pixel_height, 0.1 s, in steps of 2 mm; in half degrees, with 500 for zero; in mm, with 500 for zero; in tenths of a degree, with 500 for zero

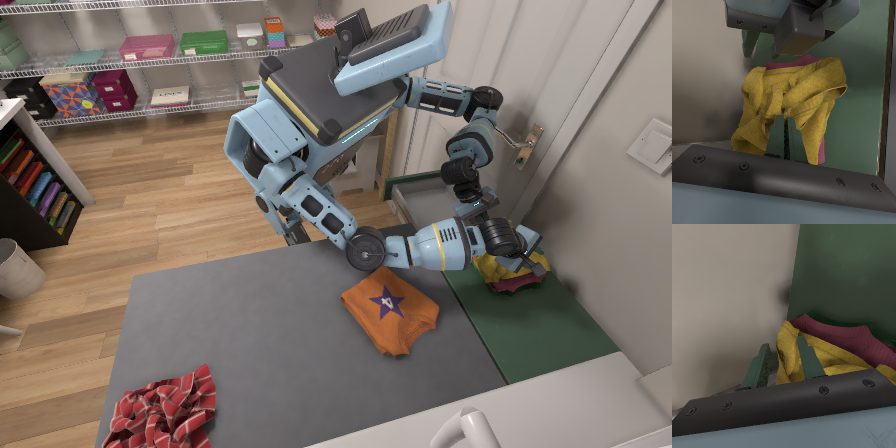R 538 679 512, 76 62 17, -49 73 -49, 37. L 448 676 611, 54 75 -38, -84 51 -18, 3. Base. Camera 1553, 0 73 69, 100 0 0

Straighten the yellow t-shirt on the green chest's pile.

R532257437487489498500 L487230438500500500497
